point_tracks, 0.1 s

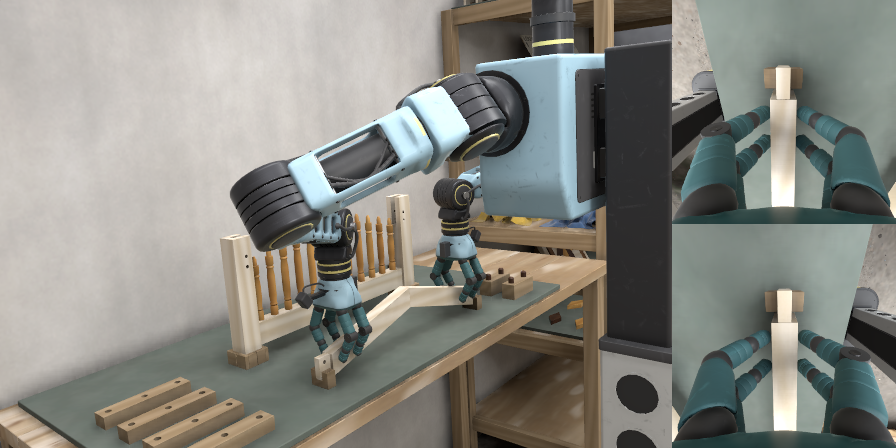R 270 151 1405, 8 98 18, 73 6 -68, 27, tips 19 -21 131, 19 22 131, -19 22 131, -19 -22 131. L 10 222 1138, 8 98 18, -72 -7 69, 25, tips 19 21 131, 19 -20 131, -19 -21 132, -19 21 131. Base. Camera 485, -8 -98 -18
0: (454.7, 238.5, 1.384)
1: (448.3, 290.1, 1.421)
2: (466.6, 293.1, 1.389)
3: (0.019, -0.021, 0.131)
4: (0.019, 0.022, 0.131)
5: (-0.019, 0.022, 0.131)
6: (-0.019, -0.022, 0.131)
10: (334.7, 282.8, 1.116)
11: (331.3, 345.0, 1.153)
12: (349.6, 350.1, 1.122)
13: (0.019, 0.021, 0.131)
14: (0.019, -0.020, 0.131)
15: (-0.019, -0.021, 0.132)
16: (-0.019, 0.021, 0.131)
base: (0.000, 0.000, 0.000)

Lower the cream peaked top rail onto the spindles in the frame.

0: (455.0, 239.0, 1.384)
1: (450.0, 290.8, 1.419)
2: (465.3, 293.3, 1.392)
3: (0.019, -0.016, 0.131)
4: (0.019, 0.018, 0.131)
5: (-0.019, 0.018, 0.131)
6: (-0.019, -0.018, 0.131)
10: (334.7, 283.0, 1.116)
11: (333.0, 345.7, 1.150)
12: (347.9, 349.8, 1.125)
13: (0.019, 0.016, 0.131)
14: (0.019, -0.017, 0.131)
15: (-0.019, -0.015, 0.132)
16: (-0.019, 0.015, 0.131)
